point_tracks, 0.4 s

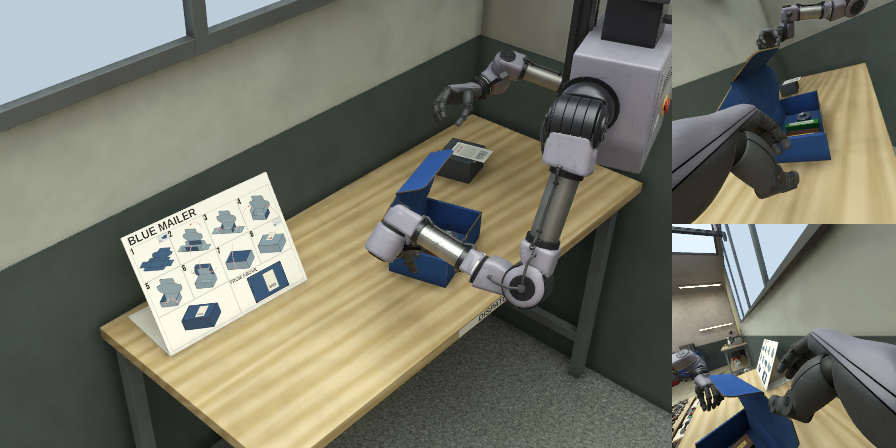R 311 -285 2398, -28 88 -39, -92 -35 -14, 32, tips 15 23 124, 23 70 125, 5 71 126, -13 70 122, -33 72 109. L 189 90 2157, 32 65 69, -5 74 -67, 32, tips 15 -23 124, 23 -70 125, 5 -70 125, -13 -71 122, -33 -71 109. Base. Camera 1451, -1 -82 -58
0: (459.7, 81.3, 2.444)
1: (458.6, 121.1, 2.402)
2: (441.1, 113.9, 2.394)
3: (0.015, 0.023, 0.124)
4: (0.023, 0.070, 0.125)
5: (0.005, 0.071, 0.126)
6: (-0.013, 0.070, 0.122)
7: (-0.033, 0.072, 0.109)
10: (399.6, 228.0, 2.074)
11: (412.9, 268.1, 2.140)
12: (412.8, 251.8, 2.175)
13: (0.015, -0.023, 0.124)
14: (0.023, -0.070, 0.125)
15: (0.005, -0.070, 0.125)
16: (-0.013, -0.071, 0.122)
17: (-0.033, -0.071, 0.109)
base: (0.000, 0.000, 0.000)

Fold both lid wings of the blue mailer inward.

0: (462.9, 103.5, 2.490)
1: (455.7, 138.7, 2.432)
2: (438.2, 131.2, 2.440)
4: (0.022, 0.070, 0.125)
5: (0.005, 0.071, 0.125)
7: (-0.033, 0.071, 0.109)
10: (384.7, 232.7, 2.056)
11: (407.4, 266.3, 2.127)
12: (401.5, 250.1, 2.161)
14: (0.023, -0.071, 0.125)
